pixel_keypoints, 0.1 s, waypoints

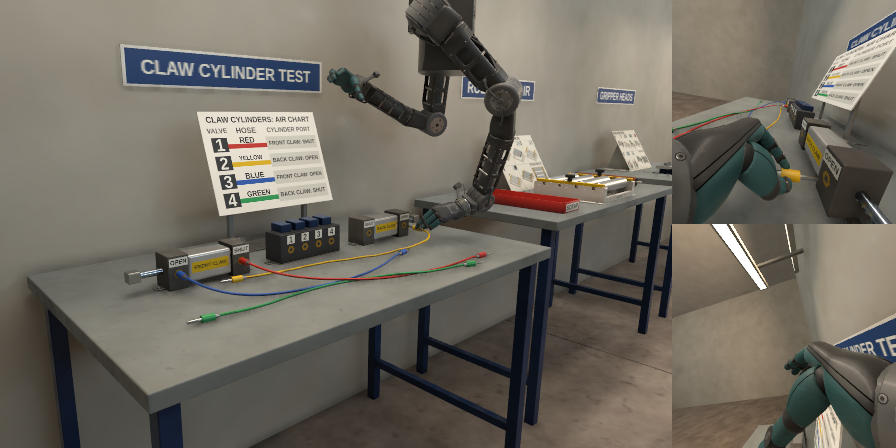R 44 -455 1697, 11 60 -80, -71 -51 -48, 96, tips 15 -12 123, 21 106 124, 4 106 125, -13 107 122. L 277 9 1693, -72 58 38, 51 7 86, 3, tips 10 -34 124, 17 -58 125, 7 -46 63, -10 -43 56. Base. Camera 413, 1 -98 -21

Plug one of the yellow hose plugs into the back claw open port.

R508274500t500500500i500500500m500500500r500500500 L611470501584503498582502503t504487496i502512495m500500500r500500500 B500500499
